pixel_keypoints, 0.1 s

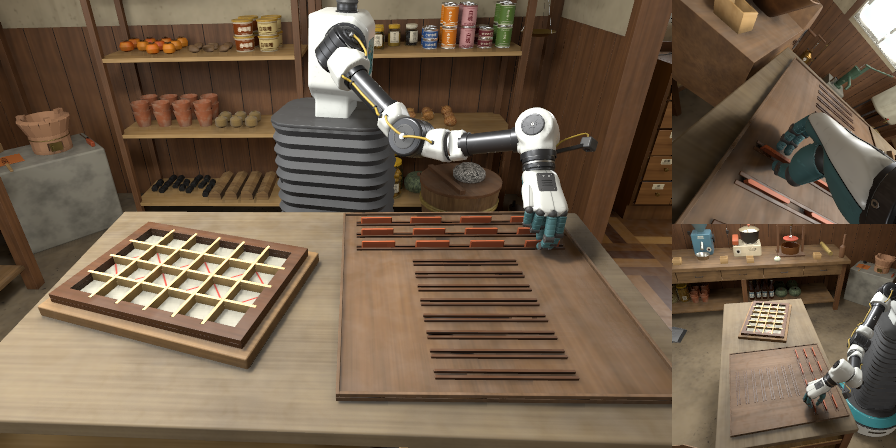R 418 31 934, 2 87 50, -3 50 -86, 16, tips 15 32 125, 21 63 125, 4 62 125, -9 38 59, -21 38 55. Base. Camera 531, -3 -87 -50

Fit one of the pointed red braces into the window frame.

R717441500702516498707528503t500504500i500498500m500498500r500500500l501500500 B500500500
